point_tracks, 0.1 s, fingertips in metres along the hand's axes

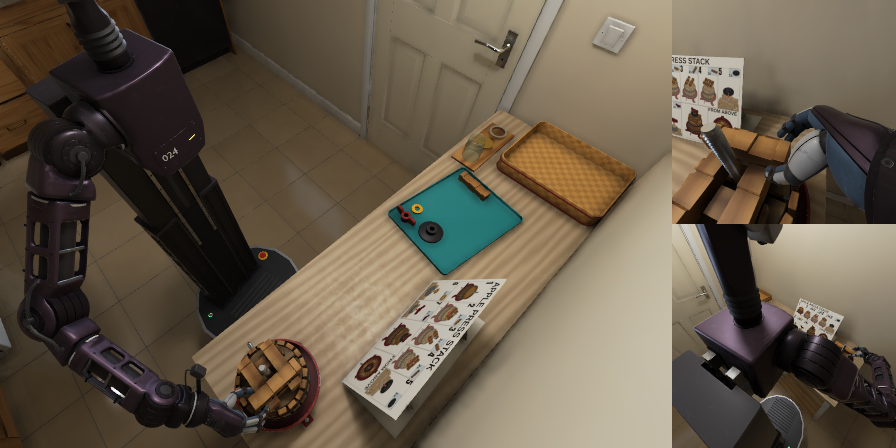R -175 389 769, 50 1 87, 67 63 -39, 41, tips 12 13 104, 20 66 106, 5 66 105, -8 33 54, -18 33 49. Base. Camera 1066, -2 -53 -85
0: (211.1, 428.0, 0.665)
1: (247.2, 389.6, 0.781)
2: (263.3, 412.8, 0.757)
3 thumb: (0.012, 0.013, 0.104)
4 index: (0.020, 0.066, 0.106)
5 middle: (0.005, 0.066, 0.105)
6 ring: (-0.008, 0.033, 0.054)
7 little: (-0.018, 0.033, 0.049)
base: (0.000, 0.000, 0.000)

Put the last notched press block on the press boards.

0: (207.0, 427.8, 0.644)
1: (244.7, 388.4, 0.760)
2: (261.2, 412.3, 0.736)
3 thumb: (0.012, 0.012, 0.104)
